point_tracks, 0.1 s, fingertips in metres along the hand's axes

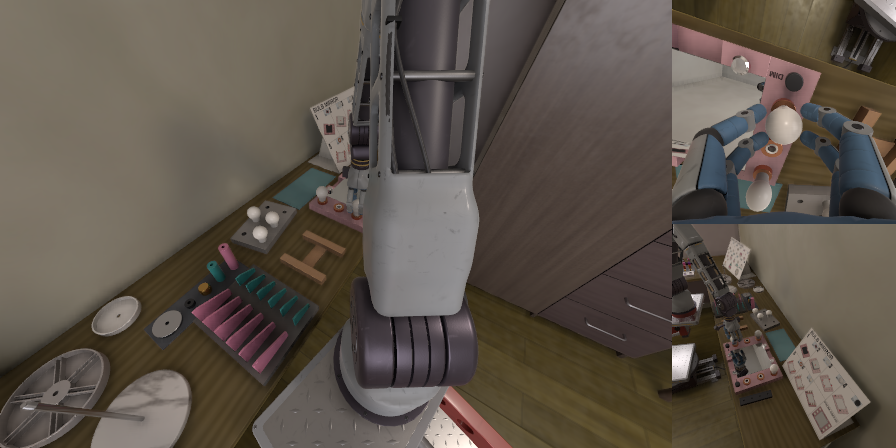R 72 -64 742, 0 70 72, -25 70 -68, 37, tips 19 -27 146, 18 27 146, -18 27 147, -18 -27 146. Base. Camera 571, 0 -70 -72
0: (359.3, 172.6, 0.656)
1: (358.1, 198.3, 0.761)
2: (355.0, 209.3, 0.723)
3 thumb: (0.019, -0.027, 0.146)
4 index: (0.018, 0.027, 0.146)
5 middle: (-0.018, 0.027, 0.147)
6 ring: (-0.018, -0.027, 0.146)
base: (0.000, 0.000, 0.000)

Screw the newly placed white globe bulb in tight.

0: (359.3, 172.6, 0.656)
1: (357.3, 198.1, 0.762)
2: (355.9, 209.5, 0.722)
4 index: (0.018, 0.026, 0.146)
5 middle: (-0.018, 0.027, 0.146)
